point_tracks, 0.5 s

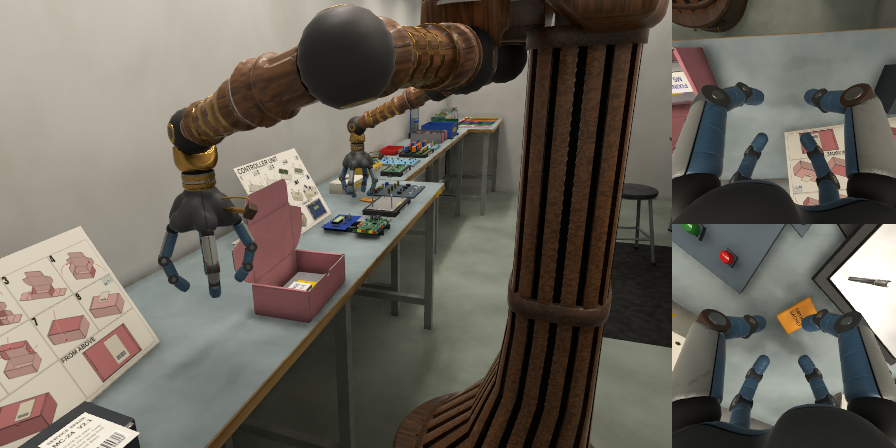R 100 -145 2131, 4 95 30, -45 29 -84, 75, tips 0 -48 179, 47 0 179, 0 47 179, -47 0 179. L -240 104 941, 5 95 30, 32 27 -91, 84, tips 0 52 179, 52 0 179, 0 -52 179, -52 0 179. Base. Camera 1362, -4 -95 -31
0: (356.9, 163.1, 2.094)
1: (362.1, 187.6, 2.171)
2: (353.1, 192.7, 2.091)
3: (0.000, -0.048, 0.179)
4: (0.047, 0.000, 0.179)
5: (0.000, 0.047, 0.179)
6: (-0.047, 0.000, 0.179)
10: (203.2, 217.5, 0.905)
11: (213.8, 287.1, 0.894)
12: (208.8, 266.9, 0.988)
13: (0.000, 0.052, 0.179)
14: (0.052, 0.000, 0.179)
15: (0.000, -0.052, 0.179)
16: (-0.052, 0.000, 0.179)
base: (0.000, 0.000, 0.000)

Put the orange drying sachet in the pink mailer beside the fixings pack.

0: (359.8, 163.6, 2.098)
1: (361.6, 187.8, 2.182)
2: (359.5, 193.4, 2.087)
3: (0.000, -0.051, 0.179)
4: (0.051, 0.000, 0.179)
5: (0.000, 0.050, 0.179)
6: (-0.050, 0.000, 0.179)
10: (203.2, 217.5, 0.905)
11: (213.8, 287.1, 0.894)
12: (208.8, 267.0, 0.989)
14: (0.051, 0.000, 0.179)
